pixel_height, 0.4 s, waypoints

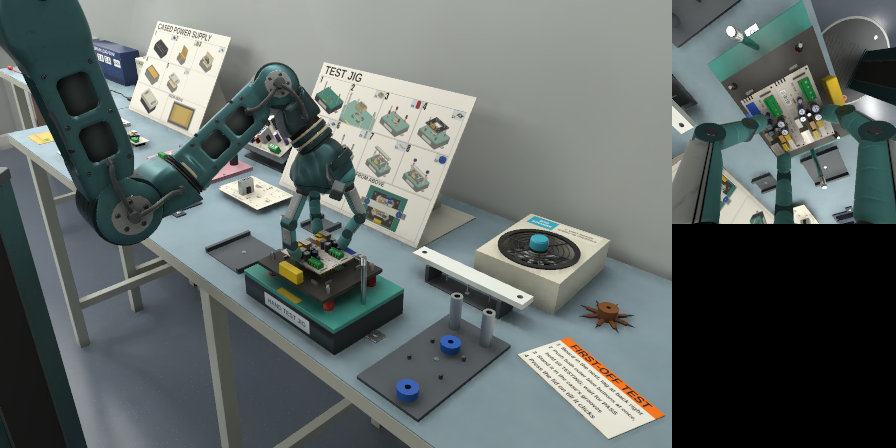R -25 452 818, 0 100 0, -97 0 26, 67, tips 0 -31 152, 49 28 152, -33 19 153. Base. Camera 567, 0 46 89, 100 1 0

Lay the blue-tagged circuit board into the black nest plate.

R324240106501499501485t500505499i494496500m506496498 B500500500
